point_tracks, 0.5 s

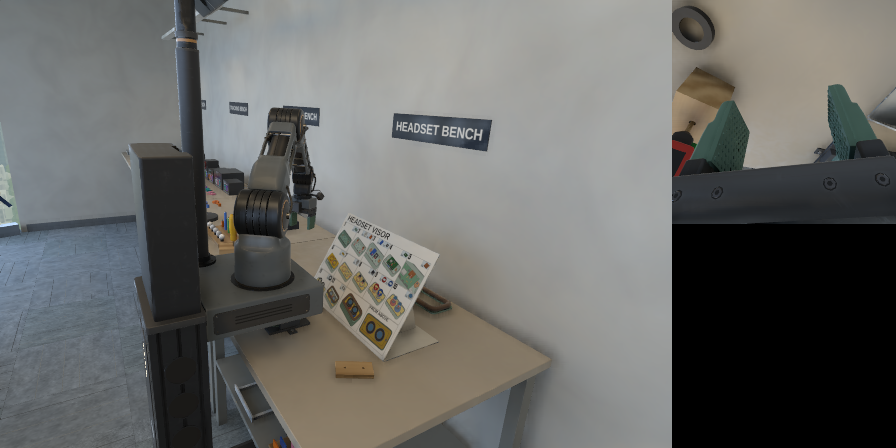R -129 0 1503, -4 96 29, 88 18 -45, 68. Base. Camera 610, 5 -96 -29
0: (301.7, 192.1, 1.469)
1: (291.4, 220.9, 1.523)
2: (310.9, 224.9, 1.484)
base: (0.000, 0.000, 0.000)

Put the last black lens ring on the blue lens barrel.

0: (285.1, 204.3, 1.562)
1: (273.7, 233.5, 1.584)
2: (295.3, 232.5, 1.611)
